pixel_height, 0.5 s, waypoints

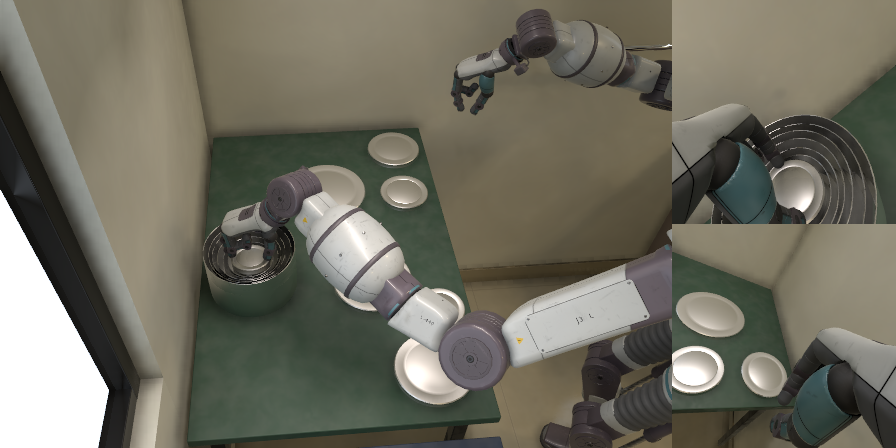R 344 928 1303, -1 100 0, -90 0 43, 4, tips 21 41 153, 24 75 155, 8 54 93. L -190 1030 892, 0 100 3, 99 1 -11, 38, tips 22 -18 154, 21 -98 155, 9 -56 79. Base. Camera 1141, 0 72 69, 100 0 0

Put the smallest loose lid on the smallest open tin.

R467105213500500500501t501499500i500500500m500500500 L248254105515500498485t501475496i503525496m500500501 B500500500
